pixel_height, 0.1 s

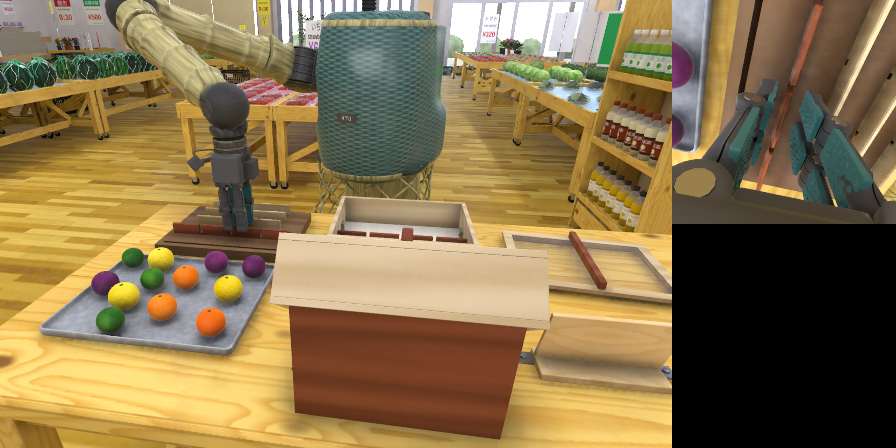R -205 358 795, 0 100 0, 15 0 99, 24. Base. Camera 423, 0 42 91, 100 0 0

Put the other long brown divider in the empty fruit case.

R238224051 B500500500
